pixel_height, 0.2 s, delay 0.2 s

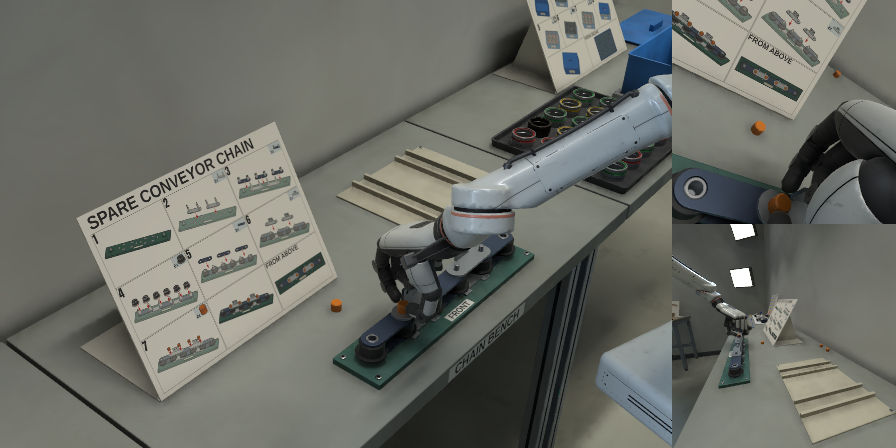R 139 906 1169, 3 100 2, -54 0 84, 10, tips 24 44 155, 25 89 156, 9 62 102, -14 57 91, -31 56 80. Base. Camera 968, 2 54 84, 100 -3 0

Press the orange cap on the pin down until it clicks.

R404306065500500500494t500501500i501492500m499500504r500499503l501500505
